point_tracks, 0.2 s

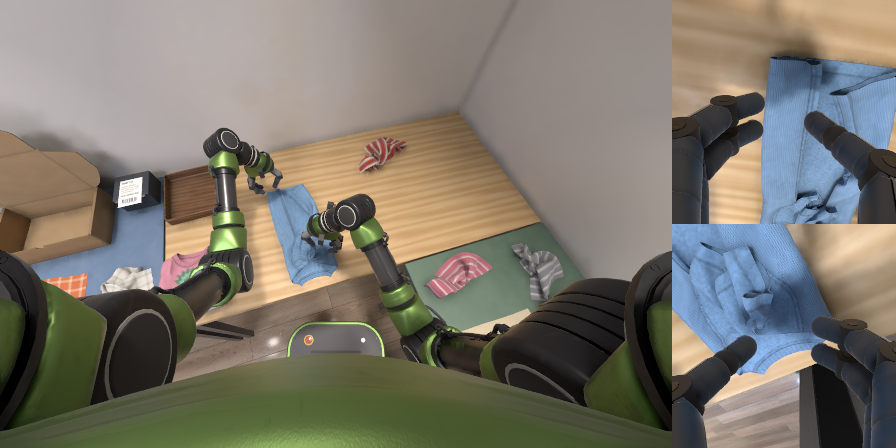R -43 65 786, -8 47 88, 99 17 0, 41, tips 0 -30 146, 12 28 146, -12 28 146. L -241 -132 896, 0 45 89, 94 -30 15, 30, tips 0 24 145, 12 -23 147, -12 -23 146. Base. Head 0 63. Camera 829, 0 -45 -89
0: (322.6, 226.1, 0.680)
1: (311.4, 242.4, 0.785)
2: (330.7, 245.7, 0.786)
3: (0.000, -0.030, 0.146)
4: (0.012, 0.028, 0.146)
5: (-0.012, 0.028, 0.146)
10: (257.5, 163.2, 0.789)
11: (273.7, 183.7, 0.900)
12: (259.9, 187.7, 0.892)
13: (0.000, 0.024, 0.145)
14: (0.012, -0.023, 0.147)
15: (-0.012, -0.023, 0.146)
base: (0.000, 0.000, 0.000)
head: (0.001, 1.099)

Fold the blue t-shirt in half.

0: (324.9, 226.4, 0.675)
1: (314.2, 242.2, 0.782)
2: (333.4, 246.6, 0.779)
4: (0.012, 0.029, 0.147)
10: (257.5, 163.1, 0.789)
11: (273.7, 183.7, 0.900)
12: (259.8, 187.7, 0.892)
13: (0.000, 0.024, 0.146)
15: (-0.012, -0.023, 0.147)
